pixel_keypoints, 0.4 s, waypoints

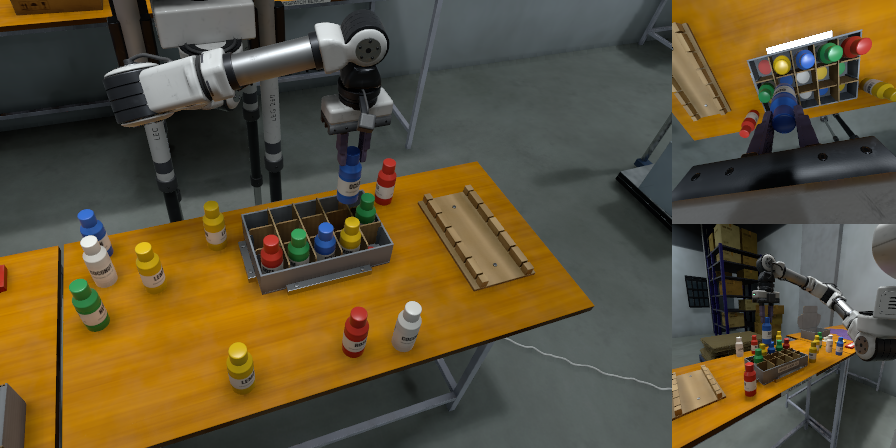R 29 -124 900, -6 68 73, -94 21 -27, 28. Base. Camera 824, 6 -68 -73

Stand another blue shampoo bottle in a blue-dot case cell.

R513366570518438562498444565 B500500500
